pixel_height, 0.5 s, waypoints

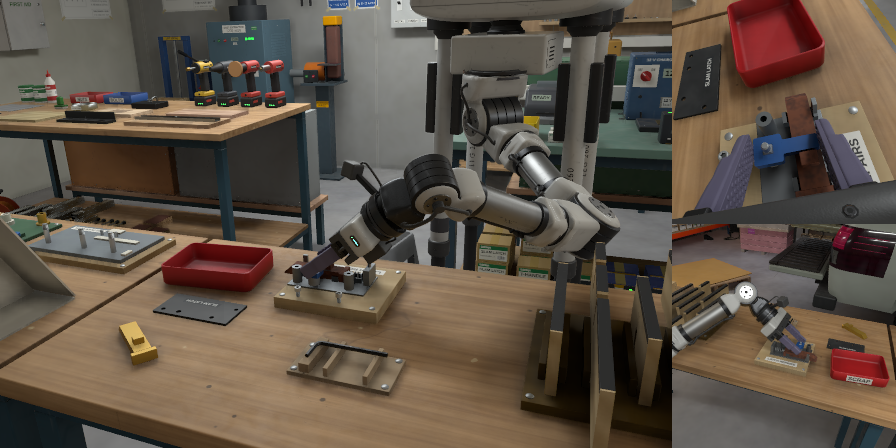R -40 353 824, -72 62 31, 38 -1 92, 53. Base. Camera 404, -1 33 94, 100 4 0

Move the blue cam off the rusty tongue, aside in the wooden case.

R318247075500500500492 B500500500
